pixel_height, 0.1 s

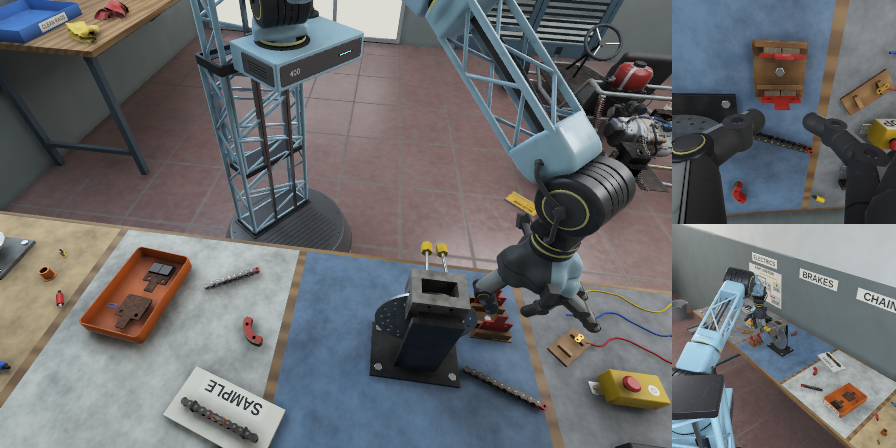R 344 559 314, 8 100 -1, 99 -8 -13, 40, tips 0 -33 175, 30 124 157, 0 31 178, -30 124 157. Camera 676, 3 74 68, 100 -3 0

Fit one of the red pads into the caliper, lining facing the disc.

R509307112500500500501t500500500i500499500m500500500r500499500
